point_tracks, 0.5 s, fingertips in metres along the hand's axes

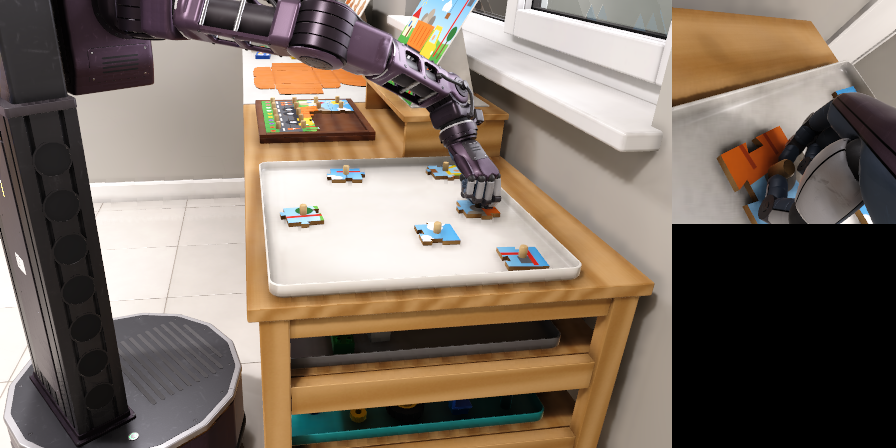R 246 -30 1022, -2 90 43, 53 38 -76, 3, tips 15 27 91, 15 49 92, 5 36 63, -8 34 56, -17 33 50. Base. Camera 1161, 2 -90 -43
0: (485.6, 139.7, 0.970)
1: (471.7, 203.6, 1.031)
2: (481.0, 208.3, 1.013)
3 thumb: (0.015, 0.027, 0.091)
4 index: (0.015, 0.049, 0.092)
5 middle: (0.005, 0.036, 0.063)
6 ring: (-0.008, 0.034, 0.056)
7 little: (-0.017, 0.033, 0.050)
base: (0.000, 0.000, 0.000)

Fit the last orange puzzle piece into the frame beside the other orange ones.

0: (486.2, 128.7, 0.962)
1: (472.9, 194.0, 1.022)
2: (481.3, 197.9, 1.007)
3 thumb: (0.016, 0.031, 0.089)
4 index: (0.016, 0.045, 0.090)
5 middle: (0.005, 0.036, 0.058)
6 ring: (-0.008, 0.034, 0.053)
7 little: (-0.018, 0.033, 0.047)
